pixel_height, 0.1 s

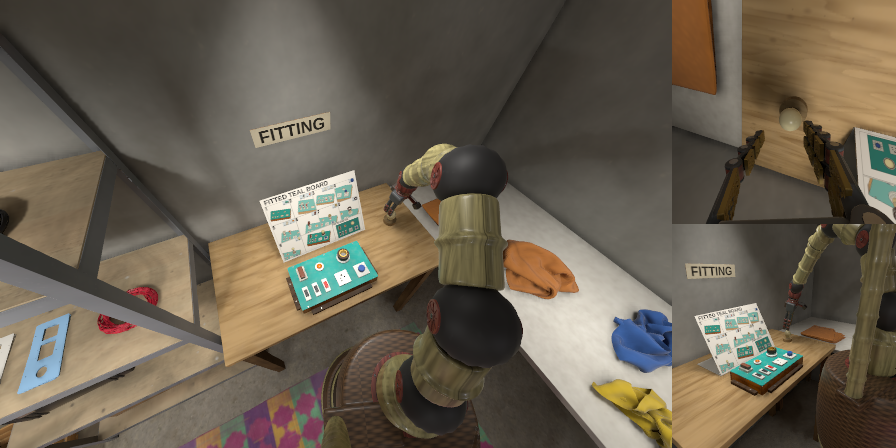R 274 795 692, 4 94 33, -77 24 -59, 63. Base. Camera 914, 0 80 60, 100 0 0

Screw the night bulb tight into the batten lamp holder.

R393206108484500502500
